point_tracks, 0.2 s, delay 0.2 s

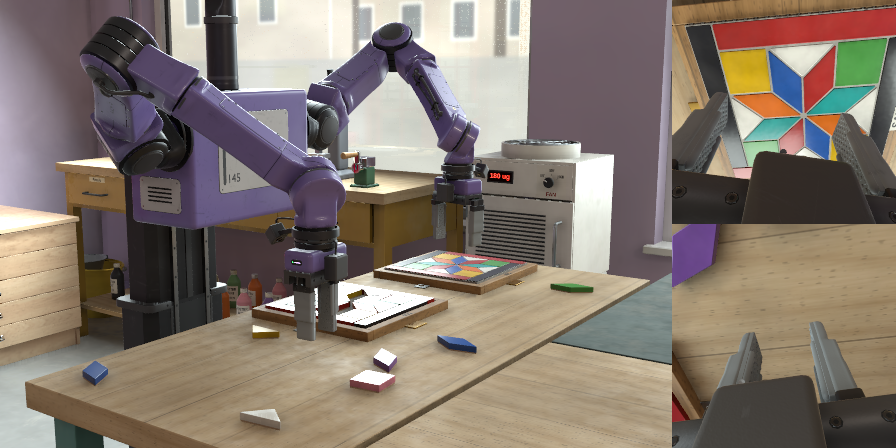R -28 153 1352, 1 98 18, -56 15 -82, 44. L 252 26 1894, 1 99 17, -60 -13 79, 94. Base. Camera 445, -1 -99 -17
0: (314.9, 247.1, 1.331)
1: (328.1, 320.8, 1.378)
2: (303.3, 331.4, 1.326)
10: (456.8, 178.3, 1.874)
11: (436.8, 231.6, 1.939)
12: (475.6, 239.5, 1.850)
base: (0.000, 0.000, 0.000)

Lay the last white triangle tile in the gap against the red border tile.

0: (287.2, 265.6, 1.211)
1: (302.1, 346.0, 1.258)
2: (274.5, 358.5, 1.204)
10: (456.8, 178.4, 1.874)
11: (436.9, 231.6, 1.939)
12: (475.6, 239.6, 1.850)
